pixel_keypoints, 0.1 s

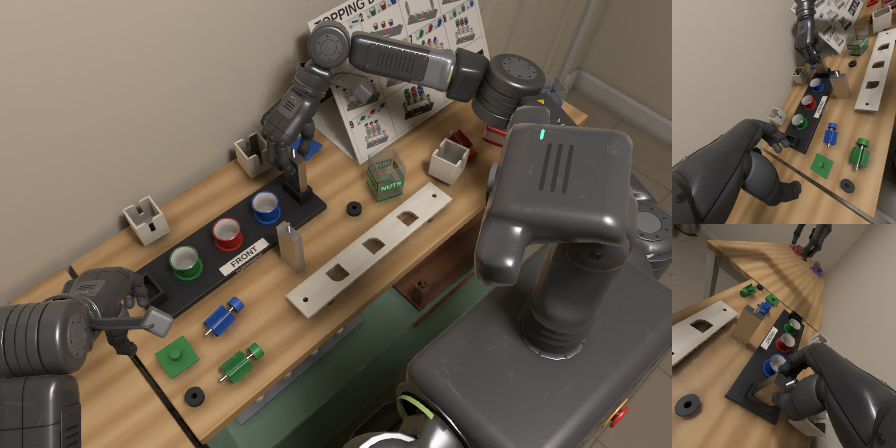R -77 -113 1040, 1 59 81, -74 55 -39, 12, tips 16 32 124, 24 60 125, 6 59 125, -10 43 56, -22 41 51. L -268 130 748, 2 57 82, 10 82 -57, 52, tips 15 -13 124, 24 -80 125, 6 -80 125, -10 -40 66, -22 -39 59. Base. Camera 905, -1 -56 -83

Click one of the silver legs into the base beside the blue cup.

R453331498465397499450413497t500499500i500502500m501501500r500500500l500500500 L283560520308661521317596514t500495500i500505500m500506500r500500500l500500500 B500500500
